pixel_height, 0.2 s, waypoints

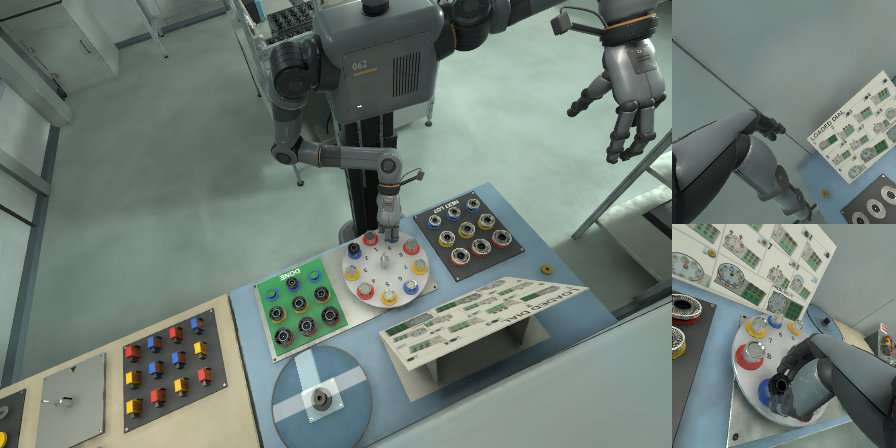R 60 888 538, 0 100 0, -17 0 -99, 32, tips 17 22 124, 26 71 125, 6 70 124, -13 40 65. L 397 442 439, 0 100 0, -24 0 97, 96, tips 17 13 122, 29 -106 123, 6 -107 125, -13 -40 67. Base. Camera 932, -11 83 54, 99 14 0

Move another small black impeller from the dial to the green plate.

R391228056500500500485t500510498i500494499m500494499r500500497 L596130491t500500500r500500500 B500500500
